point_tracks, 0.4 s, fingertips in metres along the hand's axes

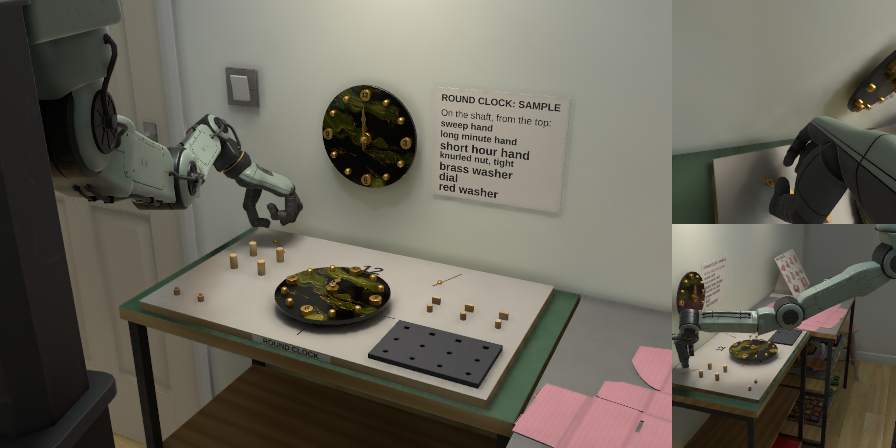R -135 7 1615, 6 92 38, 98 -13 17, 9, tips 22 36 129, 23 77 131, 8 52 90, -14 48 80. Base. Camera 1517, -2 -93 -38
0: (269.8, 175.3, 1.570)
1: (268.2, 227.2, 1.612)
2: (281.1, 225.5, 1.617)
3 thumb: (0.022, 0.036, 0.129)
4 index: (0.023, 0.077, 0.131)
5 middle: (0.008, 0.052, 0.090)
6 ring: (-0.014, 0.048, 0.080)
base: (0.000, 0.000, 0.000)

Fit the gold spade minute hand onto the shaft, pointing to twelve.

0: (269.5, 177.4, 1.572)
1: (267.9, 229.0, 1.616)
2: (280.9, 227.3, 1.621)
